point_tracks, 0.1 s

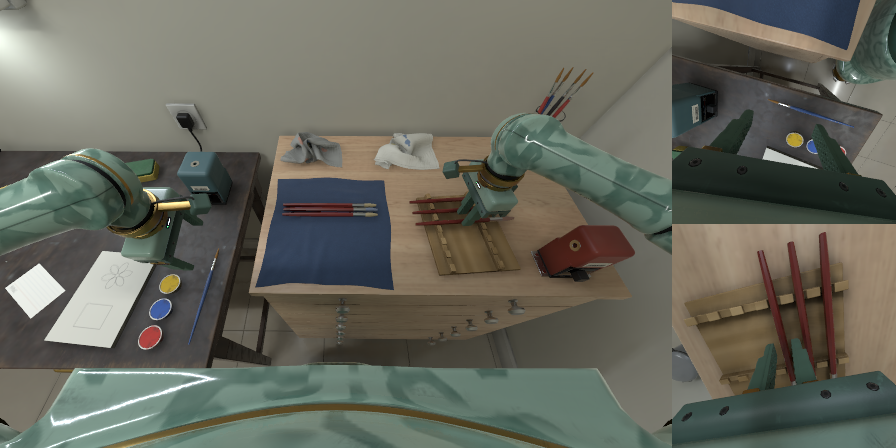R 296 -19 568, 0 54 84, -8 -84 53, 21. L -279 37 479, 0 37 93, 0 93 -37, 79. Base. Head 0 58. Camera 1339, 0 -53 -85
0: (493.4, 178.3, 0.467)
1: (468.4, 222.2, 0.557)
2: (462.0, 207.3, 0.579)
10: (145.3, 218.2, 0.367)
11: (183.8, 267.9, 0.461)
12: (194.9, 218.4, 0.497)
base: (0.000, 0.000, 0.000)
head: (0.001, 1.013)

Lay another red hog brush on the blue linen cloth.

0: (494.1, 179.8, 0.471)
1: (469.2, 223.1, 0.561)
2: (462.8, 208.3, 0.583)
10: (145.4, 218.2, 0.367)
11: (183.8, 267.9, 0.461)
12: (194.9, 218.3, 0.497)
